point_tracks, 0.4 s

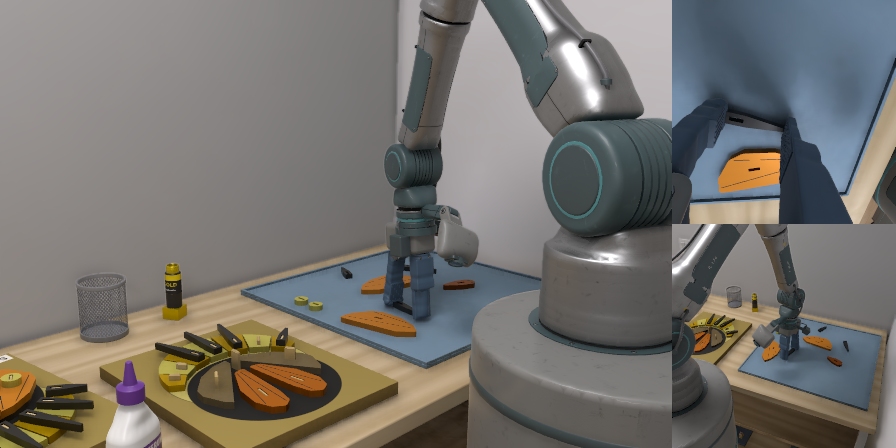R 142 147 1298, 6 99 14, 52 9 -85, 67. Base. Camera 472, 0 -97 -24
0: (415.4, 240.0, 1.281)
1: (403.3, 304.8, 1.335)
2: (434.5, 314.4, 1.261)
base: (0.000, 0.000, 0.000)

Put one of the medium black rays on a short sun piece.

0: (387.2, 228.9, 1.240)
1: (380.6, 296.1, 1.293)
2: (396.0, 306.4, 1.217)
